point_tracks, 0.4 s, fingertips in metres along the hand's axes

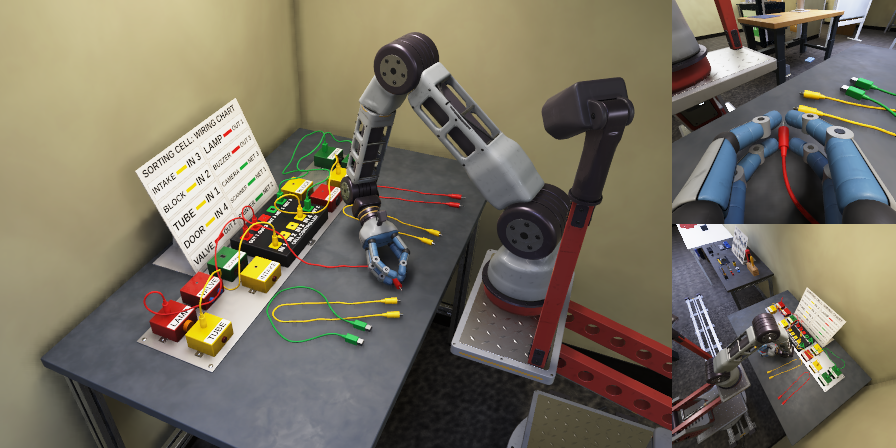R 142 121 1343, 33 84 -43, -93 23 -28, 3, tips 18 -10 147, 18 9 147, -18 13 147, -18 -14 148. Base. Camera 930, -2 -80 -60
0: (376.0, 231.0, 1.394)
1: (398.6, 272.4, 1.346)
2: (389.9, 274.8, 1.340)
3 thumb: (0.018, -0.010, 0.147)
4 index: (0.018, 0.009, 0.147)
5 middle: (-0.018, 0.013, 0.147)
6 ring: (-0.018, -0.014, 0.148)
base: (0.000, 0.000, 0.000)

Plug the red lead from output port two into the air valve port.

0: (376.3, 223.7, 1.381)
1: (399.4, 265.1, 1.333)
2: (389.9, 267.8, 1.326)
4 index: (0.018, 0.011, 0.147)
5 middle: (-0.018, 0.007, 0.146)
6 ring: (-0.018, -0.005, 0.145)
